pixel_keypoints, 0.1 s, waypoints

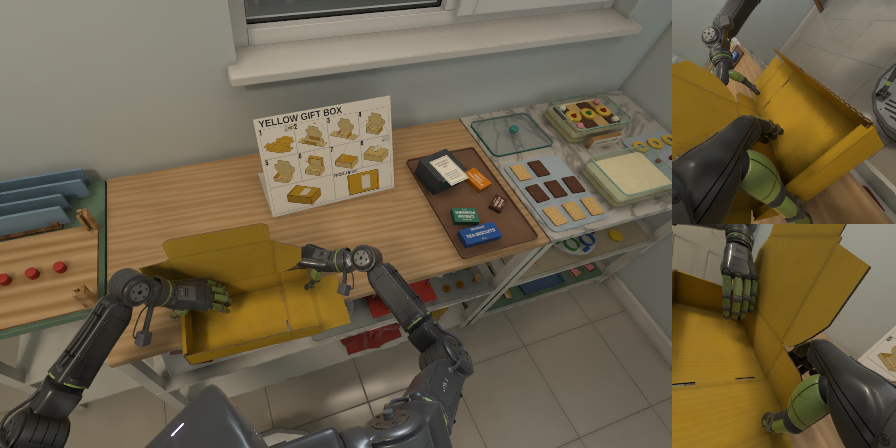R -112 145 1048, -50 56 66, -82 -56 -15, 72, tips 16 4 124, 21 90 125, 4 91 125, -13 91 121, -28 93 108. L -333 219 959, -13 46 88, -98 10 -19, 96, tips 15 20 120, 21 -106 124, 4 -106 125, -12 -107 122, -28 -104 102. Base. Camera 980, 7 -57 -82

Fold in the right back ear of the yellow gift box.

R475545508472593506439576491t498498500i500500500m500501500r500500500l500499500 L360612517345638515392628514t501488505i500500500m500501501r500500500l500500500 B500500500
